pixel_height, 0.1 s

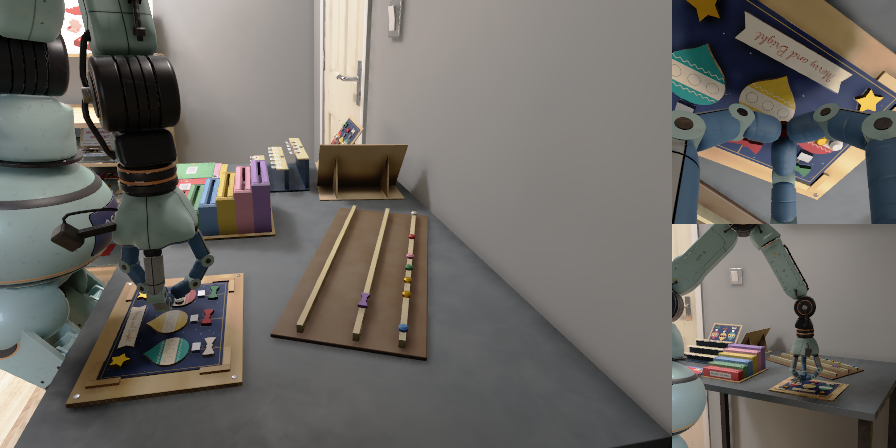R -206 303 444, 0 100 0, -21 0 98, 6, tips 0 -11 132, 10 6 132, -10 5 132. Base. Camera 336, 1 40 92, 100 -2 0

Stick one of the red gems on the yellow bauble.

R171308018500500500494t500505496i493495495m507495494 B500500500
